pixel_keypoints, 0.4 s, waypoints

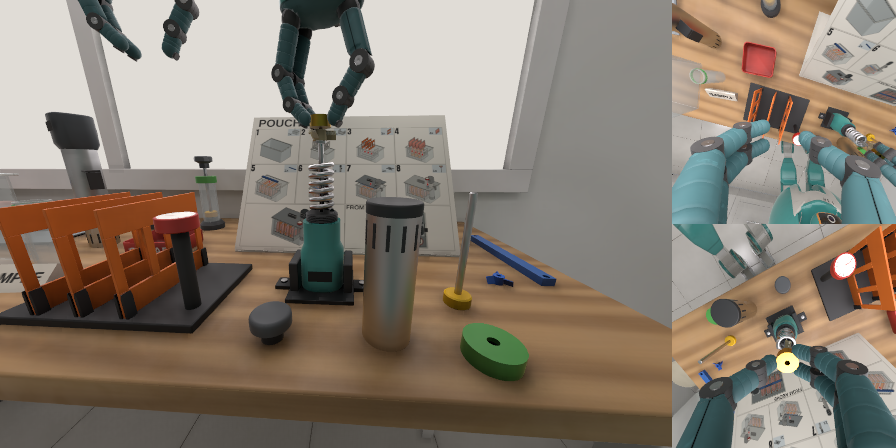R -15 -126 252, 0 97 26, -90 -12 43, 15, tips 0 -15 145, 12 17 147, -12 17 147. L -230 -222 273, 0 97 26, 98 -5 17, 31, tips 0 25 145, 12 -23 146, -12 -23 146. Base. Camera 164, 0 -97 -26

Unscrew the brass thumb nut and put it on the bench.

R484137491500327458473337524t500493500i500507500m500507500 L287093498337231500286224497t500500500i500500500m500500500 B500500500
